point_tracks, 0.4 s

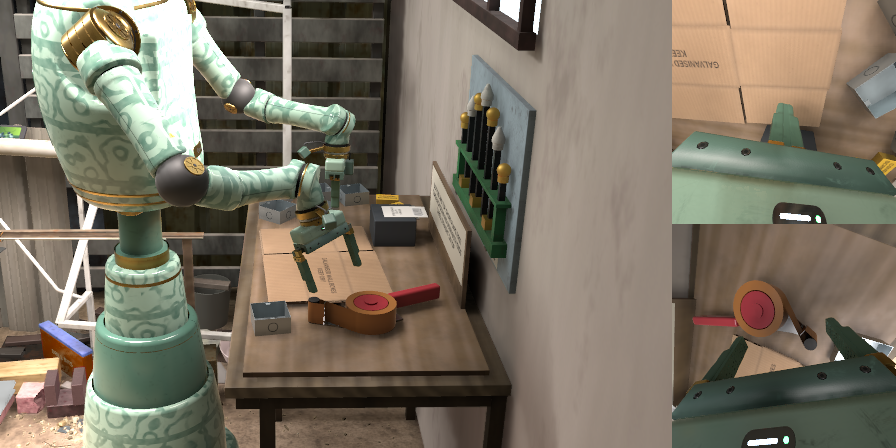R -3 102 1737, 31 90 29, -76 42 -50, 110. L -2 -55 2168, -3 96 28, 7 -28 96, 0. Base. Camera 1693, 2 -92 -38
0: (314.8, 219.9, 1.703)
1: (356.8, 258.5, 1.770)
2: (309.2, 286.8, 1.705)
10: (335.3, 155.9, 2.135)
11: (334.4, 200.6, 2.177)
12: (333.9, 202.5, 2.158)
base: (0.000, 0.000, 0.000)

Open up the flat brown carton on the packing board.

0: (314.6, 219.8, 1.703)
1: (356.6, 258.4, 1.770)
2: (309.0, 286.8, 1.705)
10: (335.3, 155.9, 2.134)
11: (334.4, 200.6, 2.177)
12: (333.9, 202.5, 2.158)
base: (-0.030, 0.009, 0.176)
